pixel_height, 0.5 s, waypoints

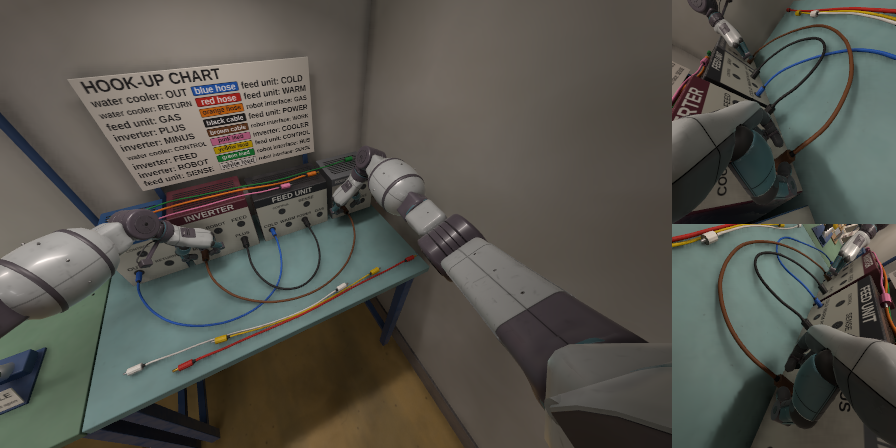R 43 667 781, 6 93 35, -89 21 -40, 18, tips 24 31 133, 26 83 135, 9 55 88. L -461 667 533, -23 95 21, -87 -11 -48, 17, tips 24 -32 133, 26 -84 135, 9 -55 90. Base. Camera 736, 0 70 72, 100 0 0

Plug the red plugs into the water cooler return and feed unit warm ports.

R356211090503535508493t500505499i500496499m500498504 L197267083505463499493t500495499i500506499m500501501
